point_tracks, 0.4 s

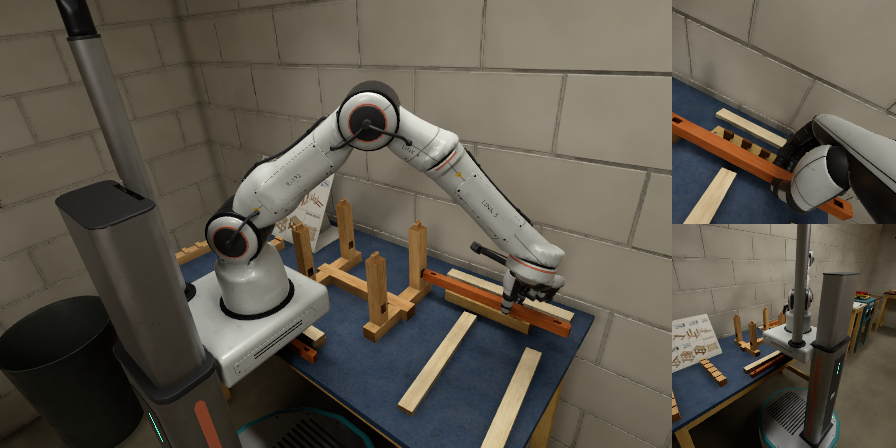R 437 200 1022, -5 78 62, 68 -43 60, 14, tips 22 49 176, 34 84 178, 10 84 178, -15 61 79, -31 59 72. Base. Camera 804, -10 -87 -47
0: (525.7, 268.5, 0.947)
1: (506.4, 306.3, 1.012)
2: (512.0, 299.0, 1.032)
3: (0.022, 0.049, 0.176)
4: (0.034, 0.084, 0.178)
5: (0.010, 0.084, 0.178)
6: (-0.015, 0.061, 0.079)
7: (-0.031, 0.059, 0.072)
base: (0.000, 0.000, 0.000)

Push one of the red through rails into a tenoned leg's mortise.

0: (521.2, 266.8, 0.954)
1: (503.4, 302.9, 1.023)
2: (506.8, 298.6, 1.035)
3: (0.026, 0.082, 0.163)
4: (0.030, 0.067, 0.171)
5: (0.008, 0.065, 0.169)
6: (-0.015, 0.062, 0.079)
